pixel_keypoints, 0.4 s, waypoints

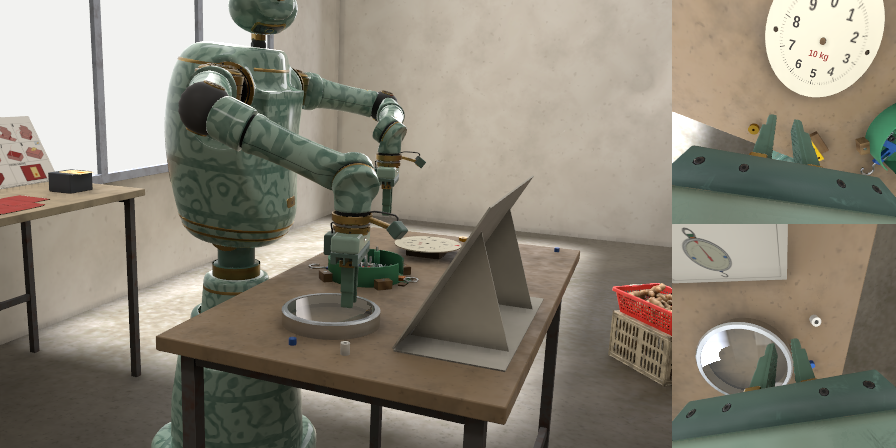R 23 129 1225, -3 98 21, -22 20 -95, 21. L 138 -38 1905, -2 98 22, -20 21 -96, 22. Base. Camera 458, 2 -98 -21

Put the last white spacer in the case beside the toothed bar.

R512539472513635472505647472 L551412500 B500500500
